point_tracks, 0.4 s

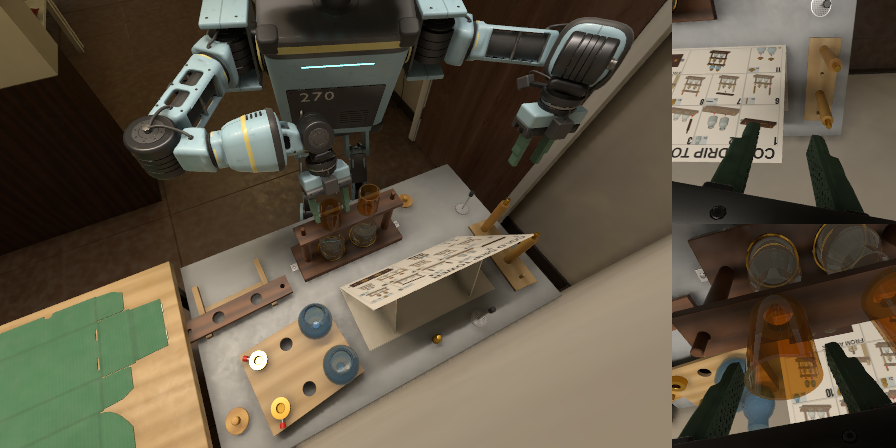R -11 -31 772, 16 77 62, 90 -36 23, 70. L 416 -144 676, 0 65 76, 99 -12 10, 42. Base. Camera 1604, 0 -52 -86
0: (322.0, 168.7, 0.698)
1: (314.2, 217.2, 0.762)
2: (346.7, 204.5, 0.783)
10: (554.1, 106.2, 0.584)
11: (537.3, 155.9, 0.679)
12: (511.3, 158.7, 0.673)
base: (0.000, 0.000, 0.000)

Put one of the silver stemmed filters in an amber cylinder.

0: (303.7, 152.4, 0.649)
1: (296.0, 204.9, 0.715)
2: (331.7, 192.7, 0.734)
10: (581.1, 136.9, 0.579)
11: (543.9, 173.4, 0.692)
12: (529.6, 184.0, 0.666)
